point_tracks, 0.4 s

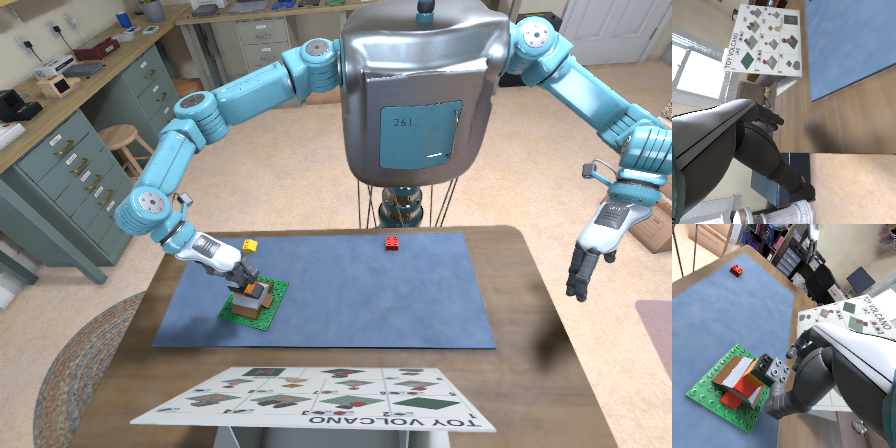R -210 117 677, 8 67 74, 95 18 -27, 28, tips 16 17 107, 16 76 108, 6 44 74. L 464 90 583, 28 83 49, 81 -48 34, 96, tips 15 12 123, 21 -106 124, 4 -106 125. Base. Camera 685, -9 -67 -73
0: (214.3, 242.9, 0.589)
1: (225.1, 276.3, 0.683)
2: (244.8, 281.4, 0.670)
3: (0.016, 0.017, 0.107)
4: (0.016, 0.076, 0.108)
5: (0.006, 0.044, 0.074)
10: (599.8, 217.3, 0.524)
11: (608.8, 256.5, 0.602)
12: (574.1, 290.5, 0.563)
13: (0.015, 0.012, 0.123)
14: (0.021, -0.106, 0.124)
15: (0.004, -0.106, 0.125)
base: (0.000, 0.000, 0.000)

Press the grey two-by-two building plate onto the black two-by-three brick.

0: (212.8, 240.2, 0.584)
1: (223.9, 274.2, 0.678)
2: (243.8, 279.3, 0.665)
5: (0.007, 0.044, 0.073)
10: (600.0, 217.4, 0.524)
11: (609.0, 256.5, 0.602)
12: (574.3, 290.6, 0.563)
